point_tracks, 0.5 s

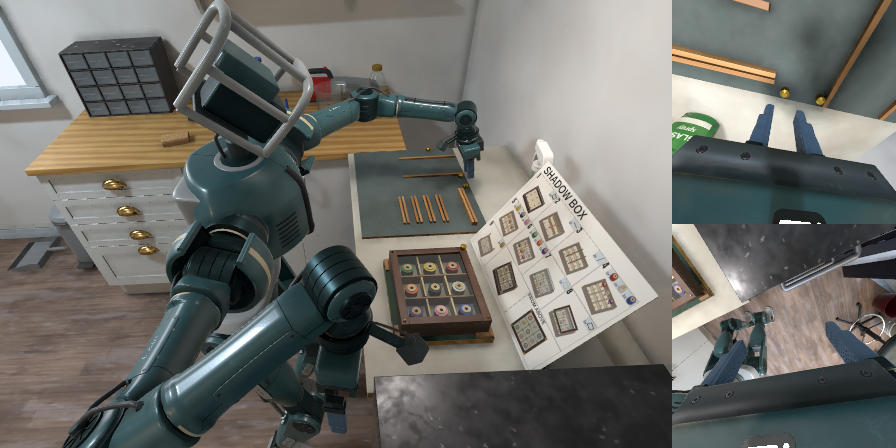R 14 215 546, 5 74 67, -17 67 -72, 110. L 435 -173 1298, 26 72 65, -2 -67 75, 29. Base. Camera 834, -5 -74 -67
0: (341.6, 330.3, 0.466)
1: (351.4, 337.5, 0.593)
2: (337.1, 428.3, 0.499)
10: (466.3, 138.8, 1.220)
11: (466.0, 166.0, 1.316)
12: (470.1, 174.4, 1.279)
base: (0.000, 0.000, 0.000)

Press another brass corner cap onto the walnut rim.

0: (341.6, 330.4, 0.466)
1: (351.3, 337.6, 0.593)
2: (337.0, 428.4, 0.499)
10: (465.8, 141.5, 1.225)
11: (465.6, 168.3, 1.321)
12: (469.6, 176.8, 1.284)
